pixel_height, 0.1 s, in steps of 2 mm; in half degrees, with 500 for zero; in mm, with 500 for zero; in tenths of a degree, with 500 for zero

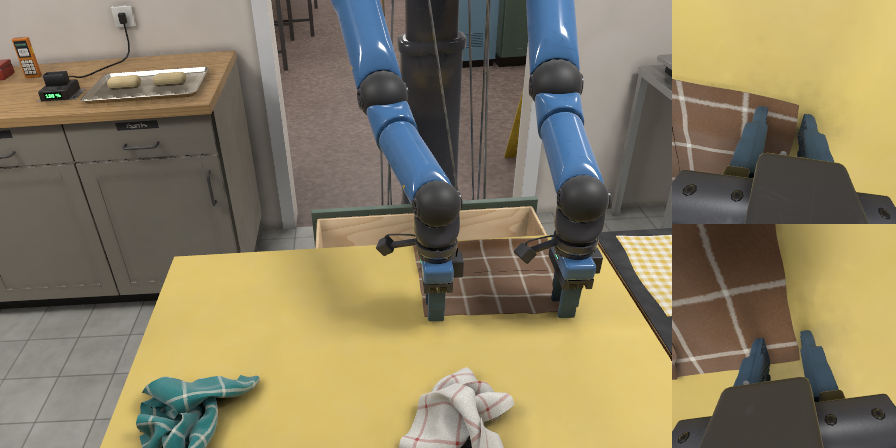R 128 733 844, 0 100 3, -4 3 -100, 33. L 357 734 835, 0 100 4, -4 4 -100, 33. Base. Camera 1547, -4 54 84, 100 7 0

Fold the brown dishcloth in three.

R434306406500500500497 L562303406500500500497 B500500500
